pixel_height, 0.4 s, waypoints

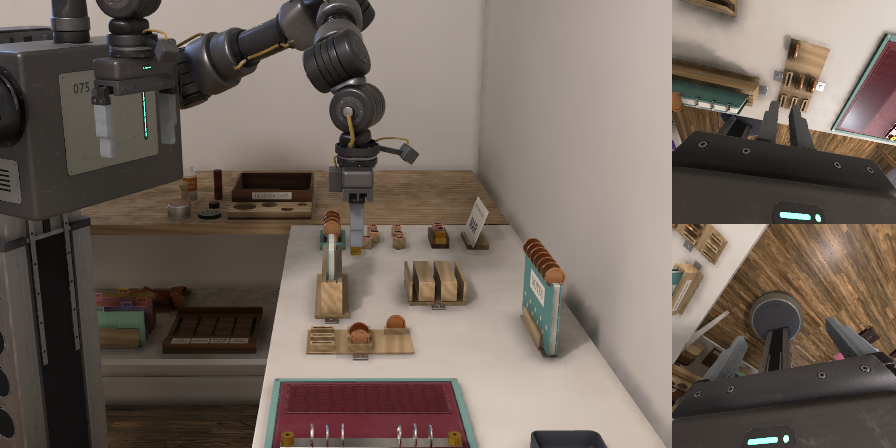R -283 228 1202, 0 100 0, -53 0 -85, 110. L 33 403 1306, 0 100 0, 0 0 -100, 16. Camera 570, 0 28 96, 100 0 0

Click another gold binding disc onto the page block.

R138141342500500500500 L362288094499500499500
